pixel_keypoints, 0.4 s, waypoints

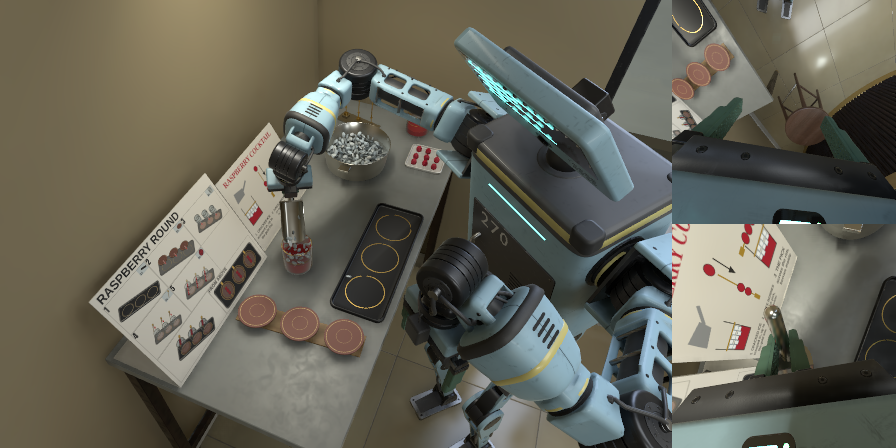R -122 -86 1338, -7 28 96, 99 -9 9, 15. L 146 203 796, -1 68 74, 43 67 -61, 110. Base. Camera 1970, 1 -68 -74

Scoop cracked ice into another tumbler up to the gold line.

R453427496450450497457449496 L604628502613742502569641501
